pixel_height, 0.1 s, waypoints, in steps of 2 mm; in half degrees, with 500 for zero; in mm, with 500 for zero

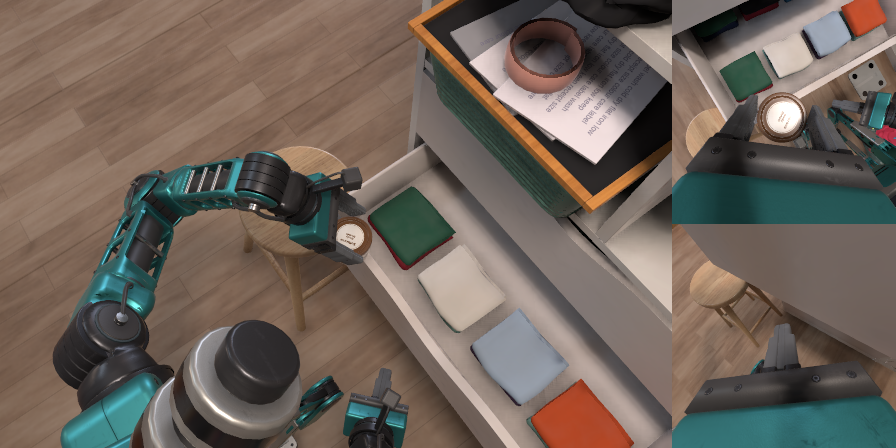R 20 1052 146, 17 64 75, 97 0 -22, 0. L -25 846 337, 53 85 -4, -7 0 -100, 71. Camera 1721, -6 92 39, 100 6 0

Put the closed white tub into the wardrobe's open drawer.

R397378342497517501501 L375212438500483499490
